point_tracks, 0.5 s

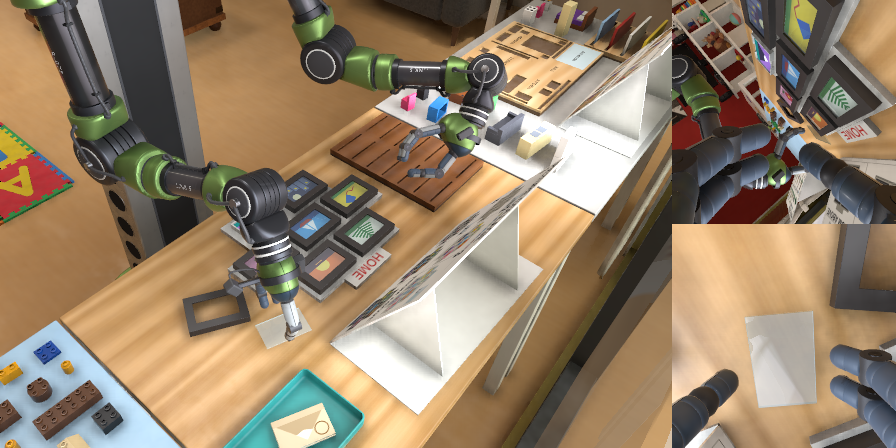R -97 158 964, -4 70 72, -48 -64 60, 62, tips 0 -40 145, 12 39 147, -12 39 147. L 149 -122 1125, -85 52 -4, 50 84 20, 19, tips 0 19 145, 12 -18 147, -12 -17 147. Base. Camera 839, 4 -70 -71
0: (276.4, 270.4, 0.878)
1: (289.0, 332.6, 0.939)
2: (269.0, 297.4, 0.988)
3: (0.000, -0.040, 0.145)
4: (0.012, 0.039, 0.147)
5: (-0.012, 0.039, 0.147)
10: (459.2, 132.0, 1.130)
11: (413.5, 170.8, 1.129)
12: (404.3, 153.9, 1.121)
13: (0.000, 0.019, 0.145)
14: (0.012, -0.018, 0.147)
15: (-0.012, -0.017, 0.147)
base: (0.000, 0.000, 0.000)

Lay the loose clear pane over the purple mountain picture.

0: (276.7, 279.6, 0.896)
1: (289.5, 340.3, 0.956)
2: (269.8, 305.5, 1.006)
3: (0.000, -0.041, 0.146)
4: (0.012, 0.040, 0.147)
10: (459.3, 132.0, 1.130)
11: (413.6, 170.8, 1.129)
12: (404.3, 153.9, 1.121)
